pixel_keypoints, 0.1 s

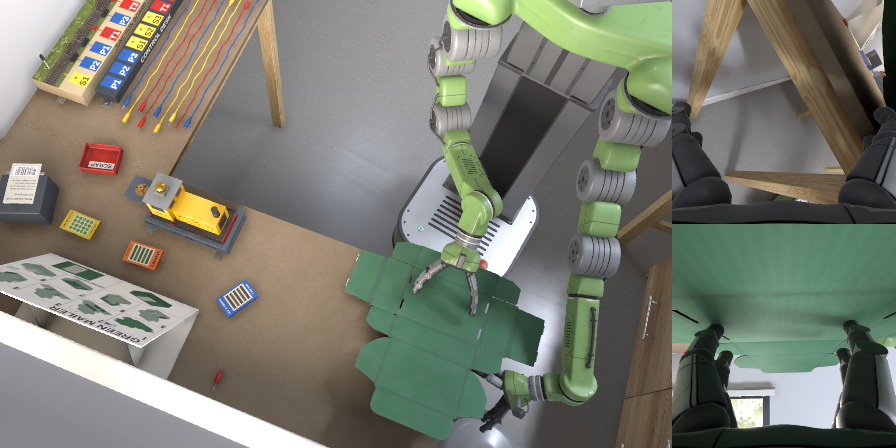R 270 184 1475, -29 91 31, 93 35 -13, 126, tips 18 -75 146, 18 74 147, -18 74 147, -18 -74 147. L 332 423 1483, -90 18 38, -32 -88 -34, 126, tips 18 98 129, 18 -100 130, -18 -101 130, -18 101 130. Base. Camera 2281, 2 -38 -92

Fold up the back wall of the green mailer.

R623547507580596507632625508t503506502i500499500m500500500r500500500 L683746480626715487641792475t501504497i500499499m500498498r500501499 B500500500
